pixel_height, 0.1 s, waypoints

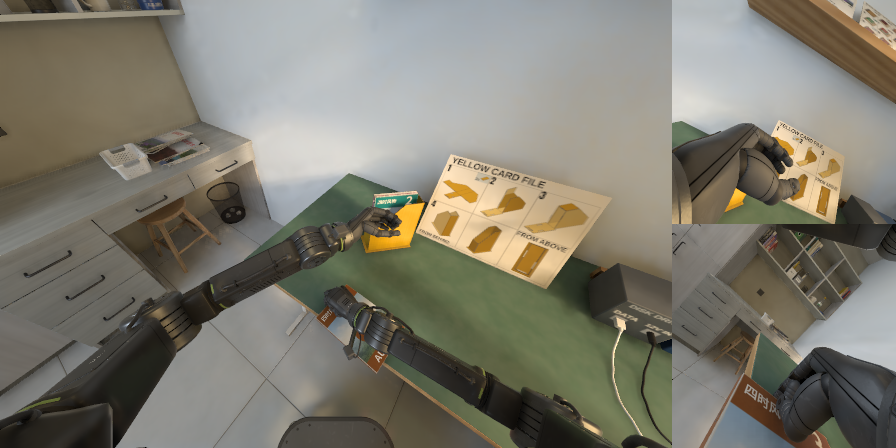R -25 628 299, -35 86 37, -60 -51 61, 0, tips 18 37 68, 14 40 104, 5 36 62, -9 33 56, -19 32 50. L 136 367 356, 96 22 -14, -18 19 -97, 14, tips 13 -26 104, 18 -53 106, 3 -53 105, -10 -53 102, -23 -55 91. Base. Head 0 45. Camera 639, 0 71 71, 100 0 0

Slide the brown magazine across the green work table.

R327305012499498500501t501502501i500500500m500500501r500500500l500500500 L395226272499501500501t501501500m500500500r500501500 B499500500 E495500
